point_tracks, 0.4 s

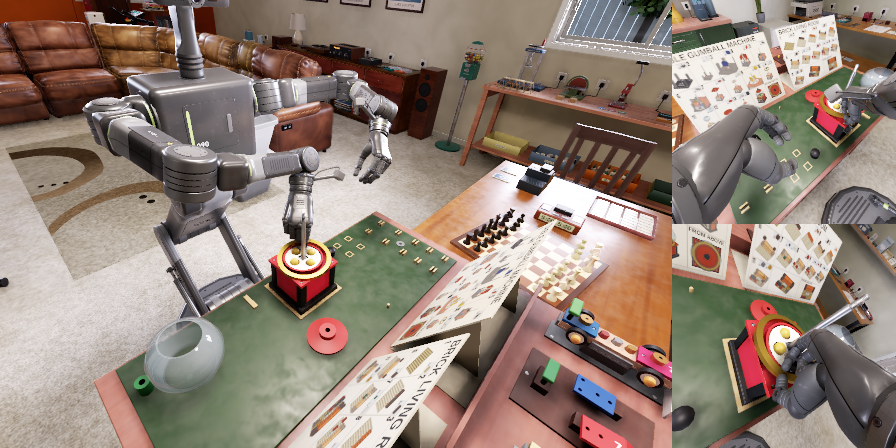R -87 53 854, -8 84 54, 4 54 -84, 1, tips 18 34 107, 19 55 109, 7 45 62, -10 43 56, -22 42 51. L 74 -145 942, -54 79 28, -45 -55 70, 27, tips 15 -26 125, 23 -68 125, 6 -68 125, -10 -40 66, -21 -39 59. Base. Camera 680, 7 -80 -59
0: (304.4, 203.9, 0.790)
1: (303.3, 240.1, 0.863)
2: (302.9, 244.7, 0.845)
3: (0.018, 0.034, 0.107)
4: (0.019, 0.055, 0.109)
5: (0.007, 0.045, 0.062)
6: (-0.010, 0.043, 0.056)
7: (-0.022, 0.042, 0.051)
10: (383.0, 139.9, 0.908)
11: (355.7, 171.1, 0.958)
12: (363.6, 178.1, 0.925)
13: (0.015, -0.026, 0.125)
14: (0.023, -0.068, 0.125)
15: (0.006, -0.068, 0.125)
16: (-0.010, -0.040, 0.066)
17: (-0.021, -0.039, 0.059)
base: (0.000, 0.000, 0.000)

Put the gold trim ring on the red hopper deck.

0: (304.0, 204.6, 0.791)
1: (303.0, 240.7, 0.864)
2: (302.6, 245.1, 0.847)
3: (0.018, 0.036, 0.106)
4: (0.019, 0.052, 0.107)
7: (-0.022, 0.042, 0.050)
10: (382.9, 140.0, 0.908)
11: (355.7, 171.1, 0.958)
12: (363.5, 178.1, 0.925)
13: (0.015, -0.025, 0.125)
14: (0.024, -0.067, 0.125)
16: (-0.010, -0.040, 0.065)
